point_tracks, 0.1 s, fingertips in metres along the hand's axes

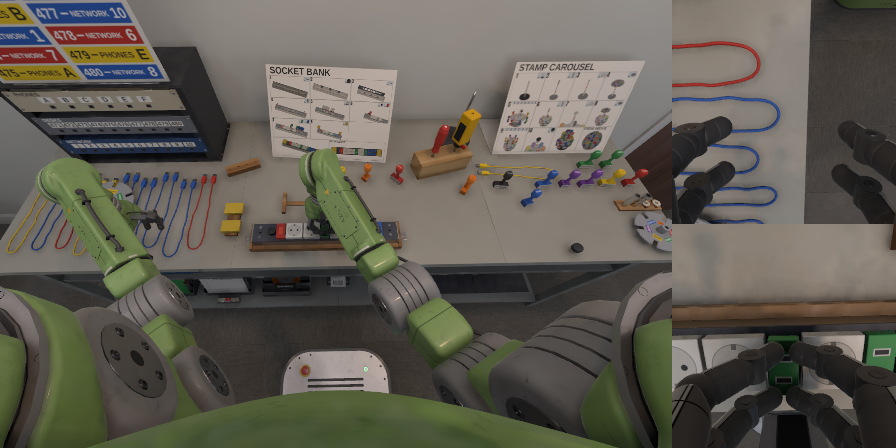R -33 7 821, 0 49 87, 100 -2 1, 3, tips 19 -7 146, 18 12 146, -18 9 147, -18 -9 147. L -499 45 745, 0 49 87, -1 87 -49, 74, tips 18 45 146, 18 -45 147, -18 -45 147, -18 45 147. Base. Camera 798, 0 -49 -87
0: (322.0, 202.5, 0.717)
1: (319.8, 225.3, 0.821)
2: (327.6, 225.2, 0.821)
3 thumb: (0.019, -0.007, 0.146)
4 index: (0.018, 0.012, 0.146)
5 middle: (-0.018, 0.009, 0.147)
6 ring: (-0.018, -0.009, 0.147)
10: (116.2, 216.9, 0.641)
11: (140.4, 256.6, 0.722)
12: (152.6, 224.6, 0.768)
13 thumb: (0.018, 0.045, 0.146)
14 index: (0.018, -0.045, 0.147)
15 middle: (-0.018, -0.045, 0.147)
16 ring: (-0.018, 0.045, 0.147)
base: (0.000, 0.000, 0.000)

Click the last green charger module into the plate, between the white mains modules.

0: (322.3, 205.9, 0.731)
1: (320.6, 228.0, 0.835)
2: (327.3, 227.9, 0.835)
3 thumb: (0.019, -0.005, 0.146)
4 index: (0.018, 0.007, 0.146)
5 middle: (-0.018, 0.005, 0.147)
6 ring: (-0.018, -0.004, 0.147)
10: (116.3, 216.9, 0.641)
11: (140.4, 256.5, 0.722)
12: (152.7, 224.6, 0.768)
14 index: (0.018, -0.044, 0.146)
